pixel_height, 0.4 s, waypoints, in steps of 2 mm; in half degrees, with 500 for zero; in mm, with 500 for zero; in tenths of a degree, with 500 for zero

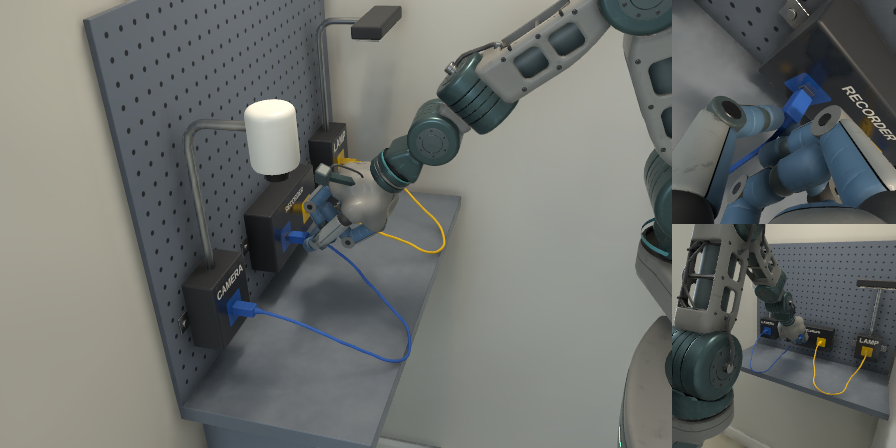R -67 540 901, -67 71 22, 32 0 95, 1, tips 0 -13 157, -14 0 131, 0 7 157, 23 0 97. Base. Camera 1464, -3 50 87, 100 7 0

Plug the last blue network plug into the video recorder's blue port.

R305235462500500501502t500504501i498500498m500507502r500500502 B500500500
